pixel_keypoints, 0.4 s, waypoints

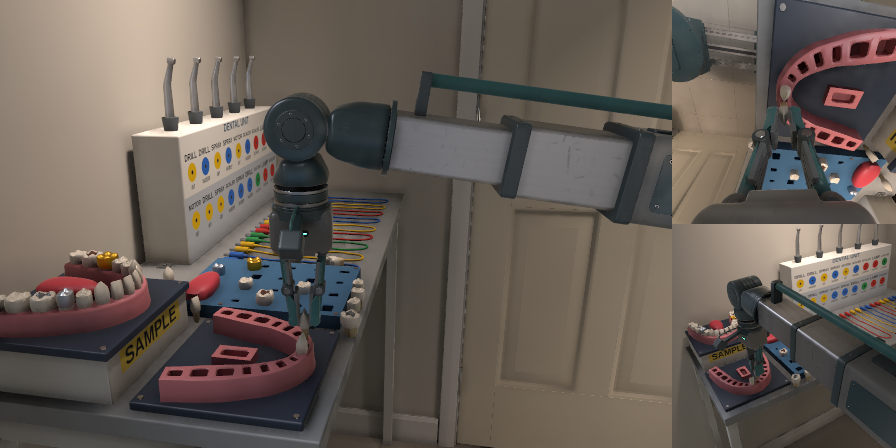R -39 108 686, 1 95 30, -100 0 2, 12. Base. Camera 1241, -1 -96 -30

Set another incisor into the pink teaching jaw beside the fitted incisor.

R466499503480636503457636502 B500500500
